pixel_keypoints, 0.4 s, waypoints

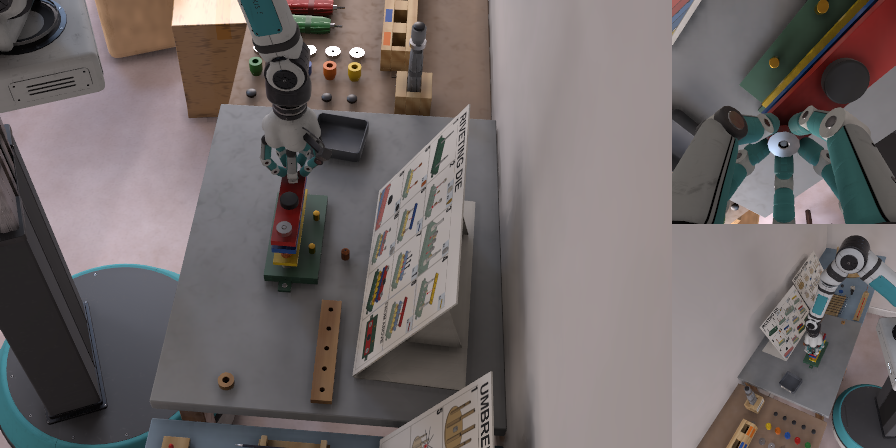R -79 -106 1629, 0 62 79, -96 -22 18, 25, tips 0 -20 147, 19 -6 147, 12 17 147, -12 17 148, -19 -6 147. Base. Camera 1346, 0 -62 -79

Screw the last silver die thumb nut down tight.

R454345500460420499452408502t500513493i483505491m490486491r511485490l517505491 B500500500
